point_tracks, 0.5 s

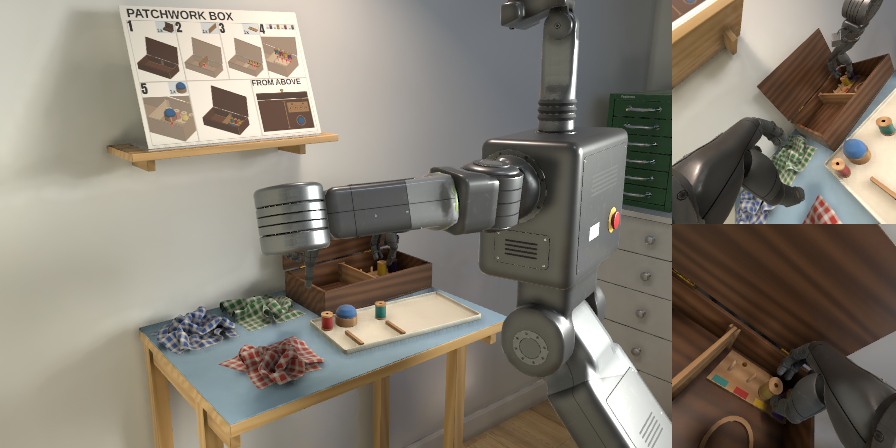R 137 97 1715, -7 94 35, -58 -32 75, 31, tips 15 24 124, 23 70 125, 6 70 126, -10 40 66, -22 40 59. L -68 98 1313, -5 82 57, 18 56 -81, 73, tips 15 -2 125, 24 -90 126, 6 -91 125, -10 -40 66, -21 -39 60. Base. Camera 604, -2 -97 -26
0: (387.0, 217.4, 1.673)
1: (388.5, 259.9, 1.696)
2: (377.1, 253.5, 1.734)
3: (0.015, 0.024, 0.124)
4: (0.023, 0.070, 0.125)
5: (0.006, 0.070, 0.126)
6: (-0.010, 0.040, 0.066)
7: (-0.022, 0.040, 0.059)
10: (305.4, 222.7, 1.245)
11: (307.3, 281.4, 1.275)
12: (301.4, 254.9, 1.350)
13: (0.015, -0.002, 0.125)
14: (0.024, -0.090, 0.126)
15: (0.006, -0.091, 0.125)
16: (-0.010, -0.040, 0.066)
17: (-0.021, -0.039, 0.060)
base: (0.000, 0.000, 0.000)

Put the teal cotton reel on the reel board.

0: (387.5, 205.8, 1.654)
1: (389.0, 248.9, 1.677)
2: (377.5, 242.7, 1.715)
5: (0.006, 0.070, 0.125)
7: (-0.021, 0.039, 0.059)
10: (305.4, 222.8, 1.245)
11: (307.3, 281.4, 1.275)
12: (301.4, 254.9, 1.350)
13: (0.016, -0.003, 0.124)
14: (0.024, -0.091, 0.126)
